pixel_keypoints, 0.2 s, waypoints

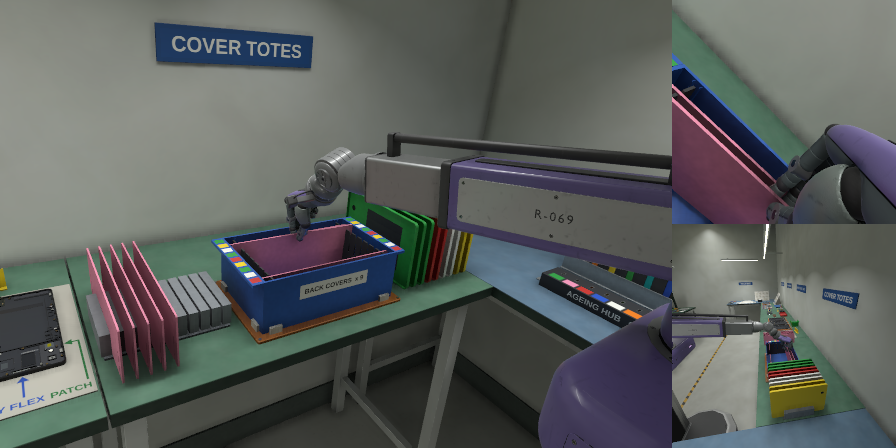R -84 22 1027, -6 85 53, -54 -47 69, 0, tips 14 41 122, 23 54 121, 7 54 123, -8 28 64, -17 31 56. Base. Camera 539, 9 -92 -38

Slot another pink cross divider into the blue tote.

R463449504464524504459517504t502508497i500497500m499495498r500500499l500500501 B500500500
